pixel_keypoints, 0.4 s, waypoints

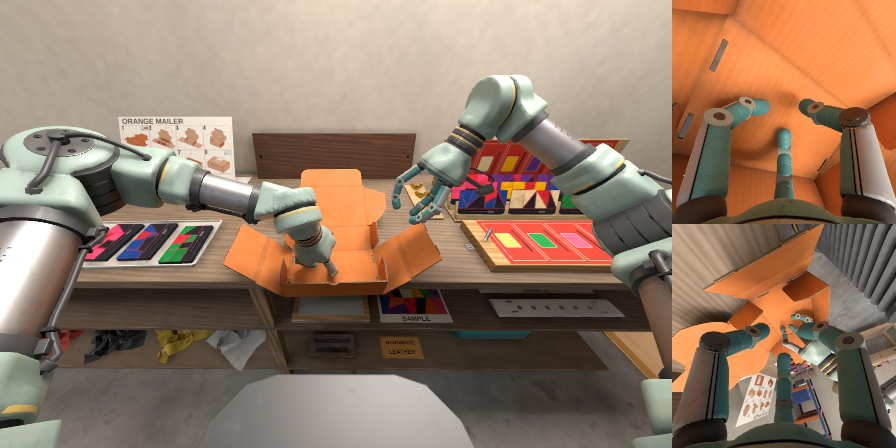R 161 -29 490, -48 75 46, -67 2 -74, 39, tips 0 -27 147, 24 14 147, -24 14 146. L -32 97 581, 16 50 85, 37 -83 42, 39, tips 0 28 146, 24 -14 146, -24 -13 146. Base. Head 0 37. Camera 453, 0 -79 -61

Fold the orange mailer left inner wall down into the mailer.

R559393587554460597546477596t500500500i500499499m500500500 L475531513493539520480583499t500500500i507489503m478483504 B500500500 E500500
